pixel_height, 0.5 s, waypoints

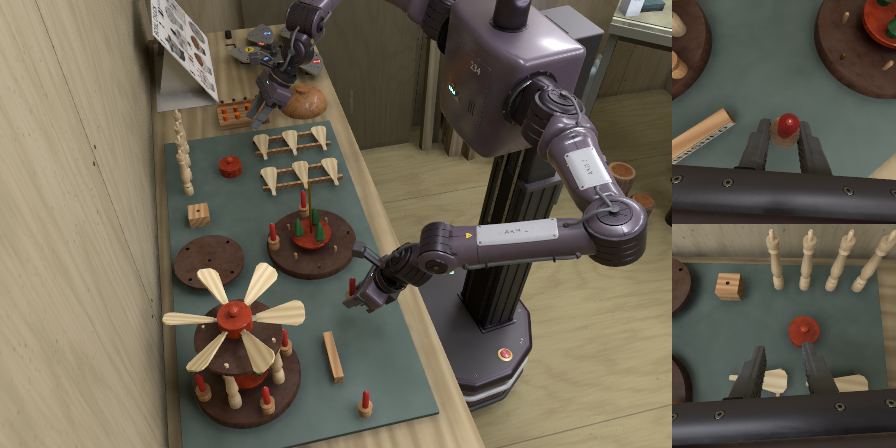R -213 931 1262, -57 79 -22, -36 0 93, 36. L 34 1035 774, -51 82 26, 45 0 89, 26. Base. Camera 1127, 0 72 69, 100 0 0

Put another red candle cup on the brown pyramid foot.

R253118196 L326261091501519500474 B500500500
